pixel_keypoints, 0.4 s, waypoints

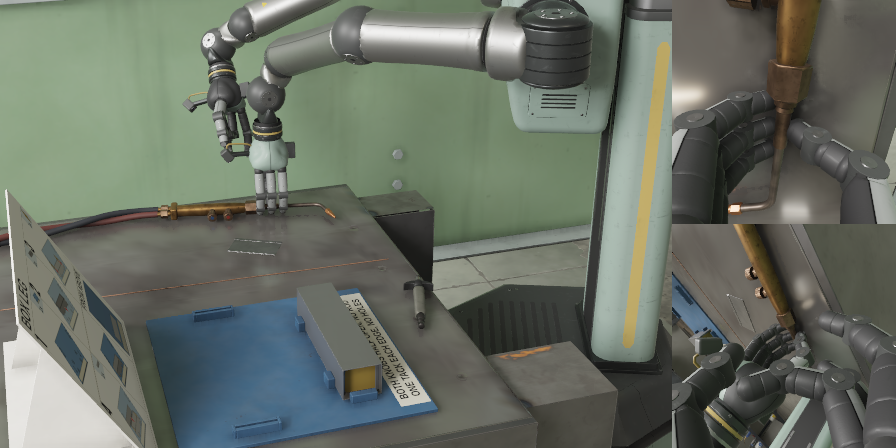R -219 -163 2148, 15 95 -28, 25 24 94, 4, tips 0 -42 145, 23 36 147, 0 -21 107, -23 36 147. L -134 -39 2109, 2 92 39, -15 -38 91, 5, tips 0 10 141, 23 -13 145, 0 -12 145, -23 -12 145. Base. Camera 1330, -1 -91 -42

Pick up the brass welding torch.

R388305500392379499397386501t500499500i500500500m500499500r500500500 L437383475445456484445463488t500480489i500512495m500513495r500513495
